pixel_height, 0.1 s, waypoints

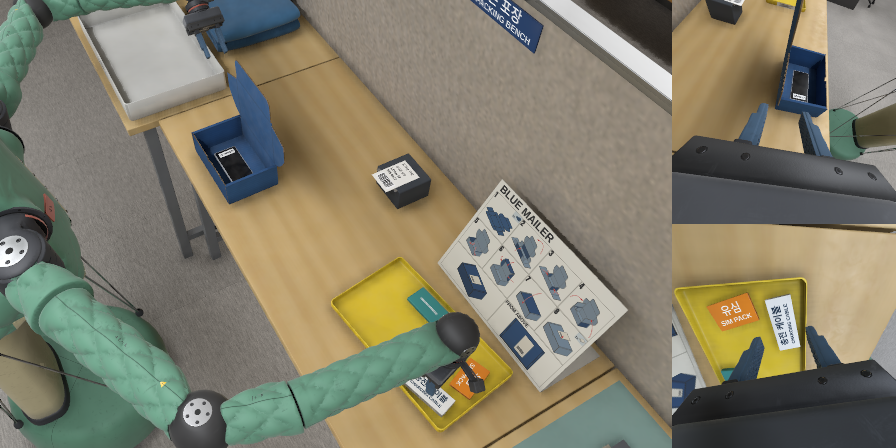R 245 1305 571, -1 100 0, -70 -1 -71, 59. L -345 1183 1552, 38 62 -69, -87 -2 -50, 44. Base. Camera 1421, 1 79 61, 100 -1 0

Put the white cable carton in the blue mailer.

R439380106 L215051238 B500500500
